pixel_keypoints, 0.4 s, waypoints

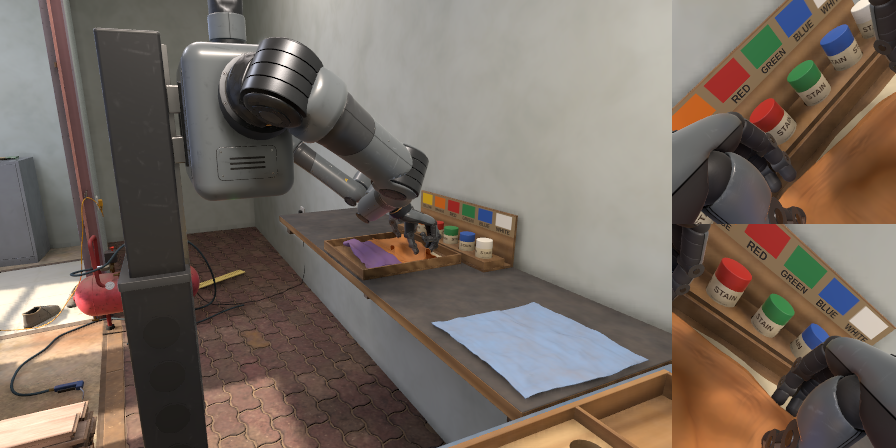R 253 69 1219, 15 95 26, 95 -21 21, 24, tips 17 27 124, 25 67 125, 6 67 125, -13 40 67. L 229 28 1388, 17 95 27, -98 18 -4, 24, tips 17 -26 123, 25 -67 124, 6 -67 124, -13 -40 66. Base. Camera 1218, -1 -97 -25

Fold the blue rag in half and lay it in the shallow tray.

R581464494573527492596518497t500484500i501516500m500516500r500501500 L563448495556504495579498495t500516500i502484500m500484500r500500500
